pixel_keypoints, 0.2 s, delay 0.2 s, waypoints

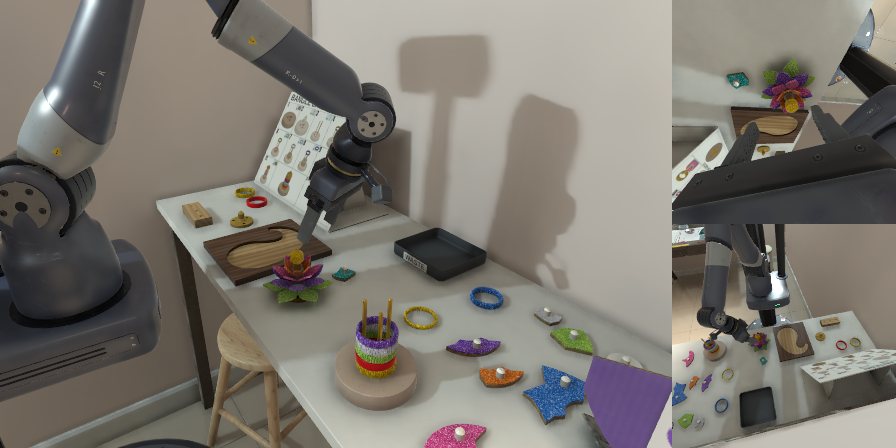R -31 3 768, -36 74 58, -50 37 -78, 77. Base. Camera 1286, 0 -90 -44

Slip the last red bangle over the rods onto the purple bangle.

R484400618476463604448489614 B500501500
